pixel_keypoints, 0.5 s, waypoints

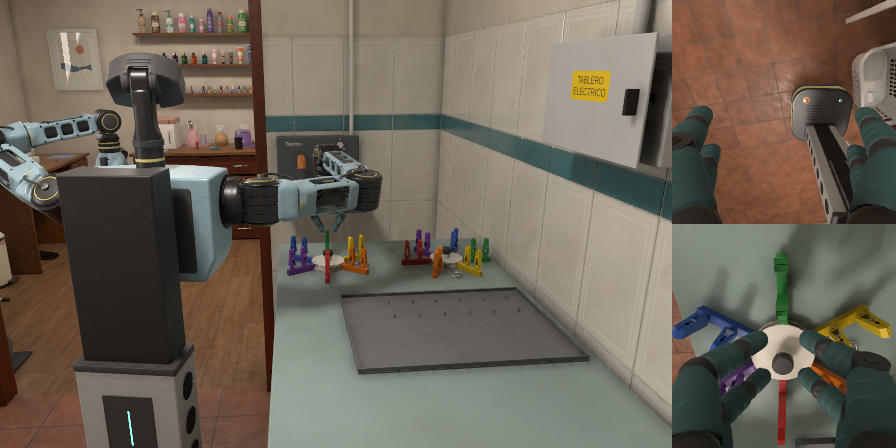R -25 6 1640, 1 96 28, 100 -2 3, 25, tips 19 -21 131, 19 20 131, -19 20 131, -19 -20 131. L -649 -80 1558, 1 96 28, 100 2 -10, 112, tips 19 66 131, 19 -66 131, -19 -66 131, -19 66 131. Base. Camera 582, -1 -96 -28

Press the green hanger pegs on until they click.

R492444497486502497497501497i500500500m500500500r500500500 L276397496302459496260458496 B514504500
